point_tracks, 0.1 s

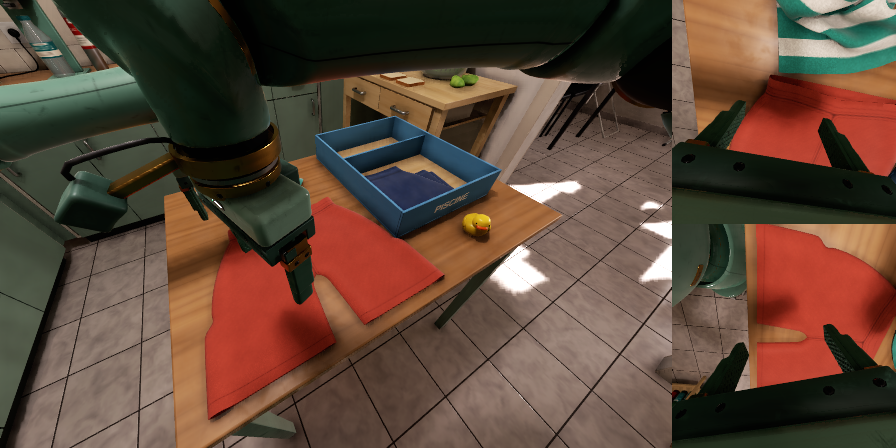R -73 46 259, 1 70 71, -74 -47 47, 92. L -214 -38 452, 0 70 71, 88 -34 33, 89. Base. Head 3 46. Camera 399, 0 -70 -72
0: (239.2, 173.5, 0.173)
1: (304.5, 292.8, 0.232)
2: (244.8, 238.3, 0.285)
10: (204.1, 148.3, 0.366)
11: (255.8, 196.1, 0.470)
12: (199.6, 212.8, 0.434)
base: (0.000, 0.000, 0.000)
head: (0.052, 0.798)

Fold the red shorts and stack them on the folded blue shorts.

0: (227.7, 189.6, 0.175)
1: (287.2, 308.9, 0.230)
2: (243.9, 244.9, 0.290)
10: (205.1, 151.1, 0.369)
11: (255.5, 198.2, 0.473)
12: (201.3, 214.4, 0.437)
